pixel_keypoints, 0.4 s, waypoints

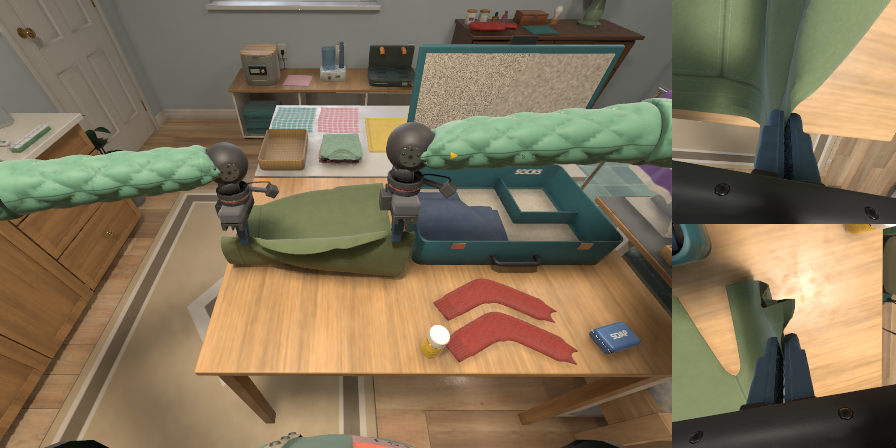R 135 24 659, 0 78 62, -1 62 -78, 4. L -228 38 737, 0 78 62, -1 62 -78, 3. Base. Head 0 48. Camera 1509, 0 -68 -74

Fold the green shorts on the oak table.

R564421537556480542557493537 L402446528410509526412503518 B500501500 E503500
